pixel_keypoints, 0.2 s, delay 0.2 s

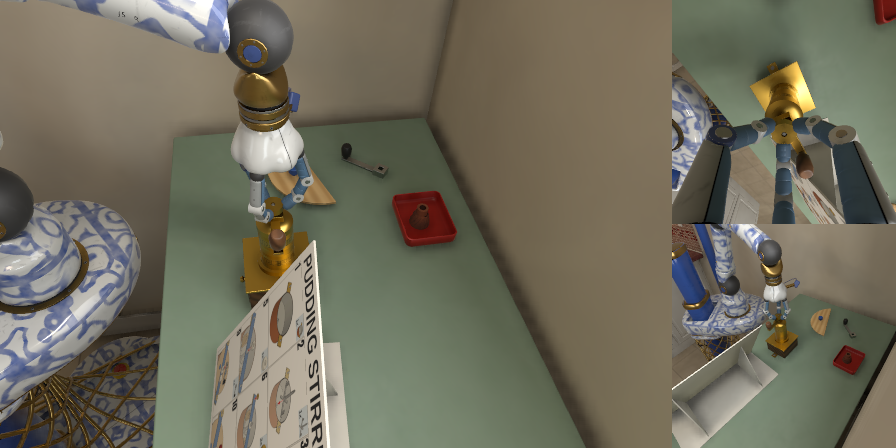R -91 -30 683, -4 66 75, 69 56 -45, 23, tips 0 -20 146, 17 10 146, -17 9 146. Base. Camera 699, 4 -66 -75

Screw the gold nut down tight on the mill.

R430368501439456500434477502t500513494i484491491m516491491
